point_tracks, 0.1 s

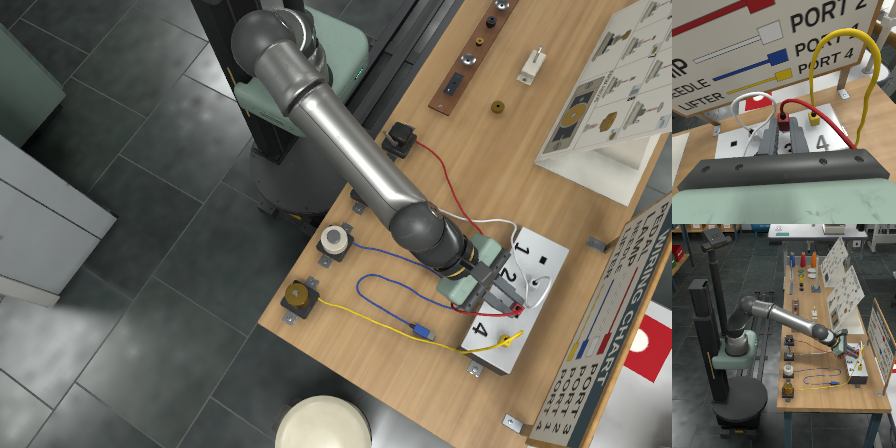R 282 129 808, 74 57 35, -60 80 -6, 15. Base. Camera 942, -7 -34 -94
0: (461.5, 262.6, 0.766)
1: (516.1, 294.6, 0.809)
2: (503.7, 312.0, 0.807)
base: (0.000, 0.000, 0.000)

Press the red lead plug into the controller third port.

0: (466.6, 262.7, 0.775)
1: (518.4, 298.3, 0.816)
2: (512.9, 308.8, 0.811)
